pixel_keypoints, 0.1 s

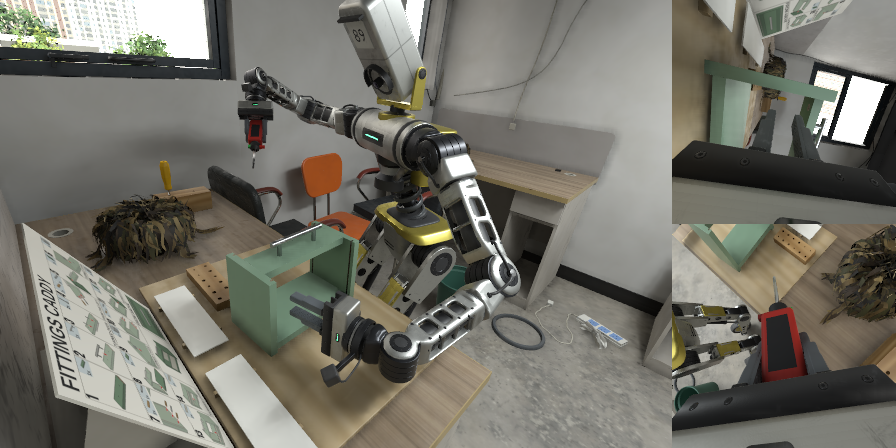R -262 -279 1090, 3 99 -12, -99 2 -13, 42. L -73 155 634, -84 -28 47, 6 -90 -43, 24. Base. Camera 533, 6 -90 -43

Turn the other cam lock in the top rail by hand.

R420320500428371499412371500 L506654476455595492456622493 B500500500
